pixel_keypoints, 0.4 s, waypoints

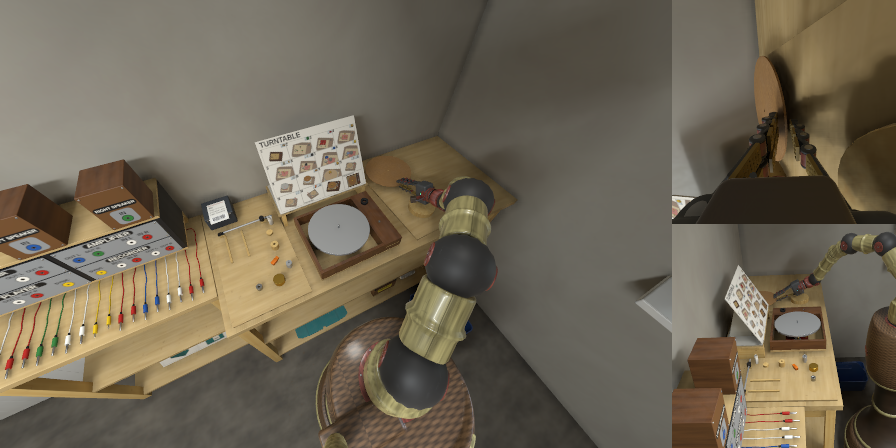R 332 -199 1214, -44 -39 81, 20 83 52, 18. Base. Camera 900, 0 -59 -81

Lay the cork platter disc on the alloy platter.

R582449500565437504565442496 B500500500
